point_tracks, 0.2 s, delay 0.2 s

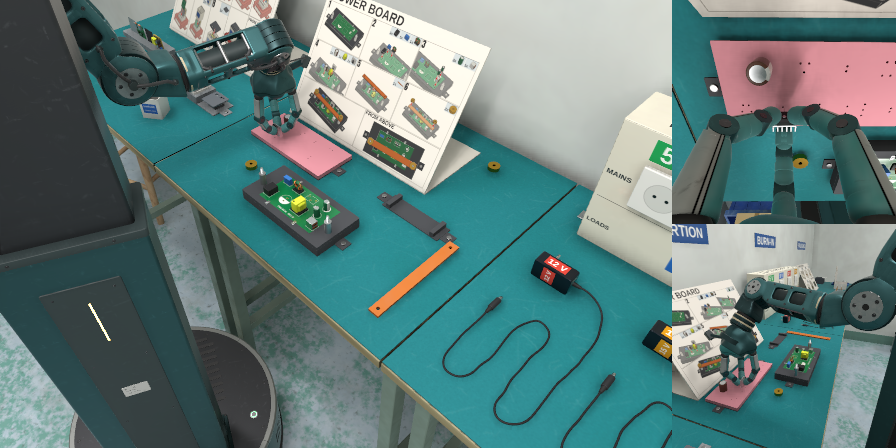R -128 -218 1220, 3 71 71, 24 68 -69, 10, tips 0 -13 152, 11 7 152, -13 7 153. Base. Camera 754, -2 -71 -71
0: (271.2, 75.8, 1.135)
1: (276.2, 120.5, 1.230)
2: (278.5, 128.1, 1.209)
3: (0.000, -0.013, 0.152)
4: (0.011, 0.007, 0.152)
5: (-0.013, 0.007, 0.153)
base: (0.000, 0.000, 0.000)

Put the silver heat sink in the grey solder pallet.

0: (257.4, 65.2, 1.070)
1: (275.1, 107.9, 1.170)
2: (280.7, 111.6, 1.159)
3: (0.000, -0.005, 0.148)
4: (0.003, 0.002, 0.147)
5: (-0.001, 0.000, 0.147)
